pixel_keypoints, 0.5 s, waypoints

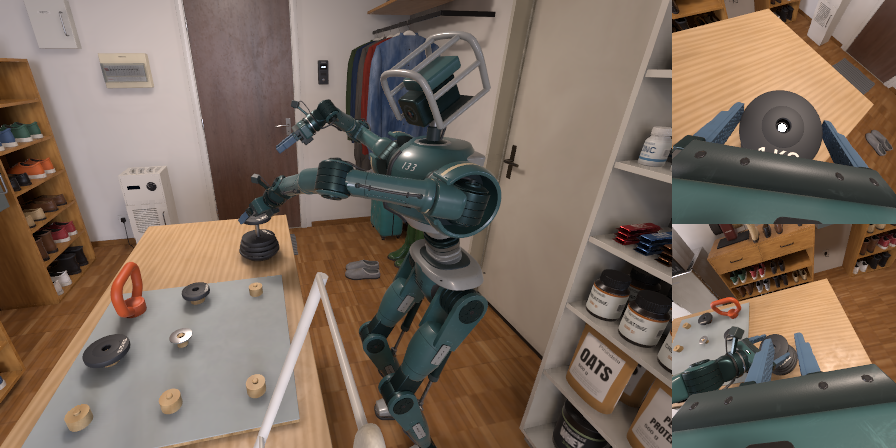R -195 -265 1193, -80 60 8, -21 -40 89, 30. L -286 -32 1205, -60 39 69, 61 -33 72, 106. Base. Camera 632, -1 -91 -42

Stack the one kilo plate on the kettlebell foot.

R471354500444388500443384500 L437489522433501516409517526 B500500500
